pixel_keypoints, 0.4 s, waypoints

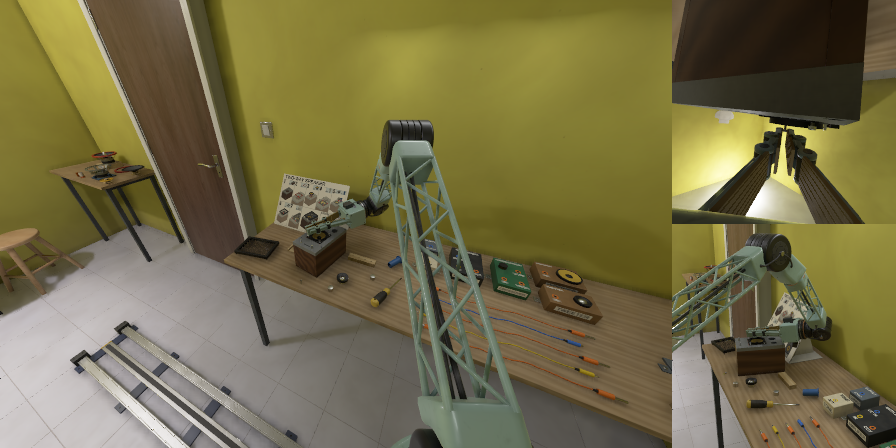R -108 23 977, -90 36 -26, 41 48 -78, 7. Base. Head -24 32. Camera 722, 0 -84 -54

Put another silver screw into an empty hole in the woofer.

R499493503474507498475510509 B500500500
